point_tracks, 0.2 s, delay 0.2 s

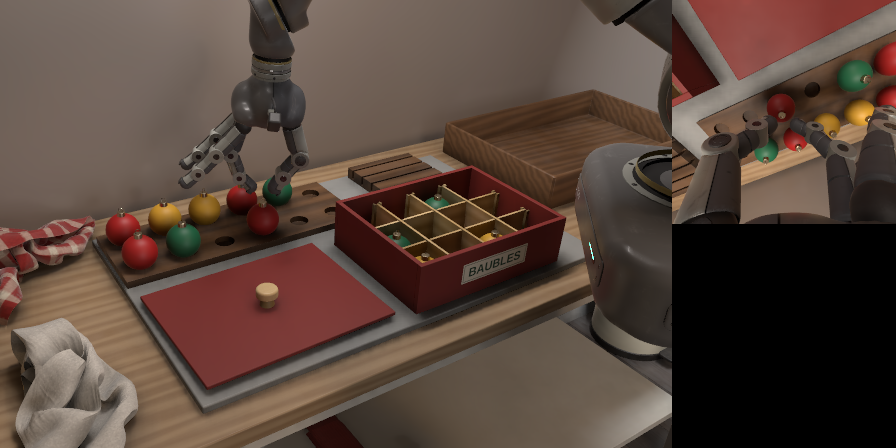R -118 -70 1153, -12 87 48, -99 -5 -16, 16, tips 0 -21 176, 30 118 162, 0 18 178, -30 122 159. Base. Camera 628, 3 -87 -49
0: (267.1, 109.5, 1.095)
1: (272.7, 180.4, 1.156)
2: (250.4, 179.1, 1.150)
3: (0.000, -0.021, 0.176)
4: (0.030, 0.118, 0.162)
5: (0.000, 0.018, 0.178)
6: (-0.030, 0.122, 0.159)
base: (0.000, 0.000, 0.000)

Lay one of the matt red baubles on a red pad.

0: (267.1, 120.8, 1.104)
1: (272.8, 190.6, 1.165)
2: (250.4, 189.4, 1.159)
4: (0.030, 0.121, 0.159)
5: (0.000, 0.019, 0.178)
6: (-0.030, 0.126, 0.155)
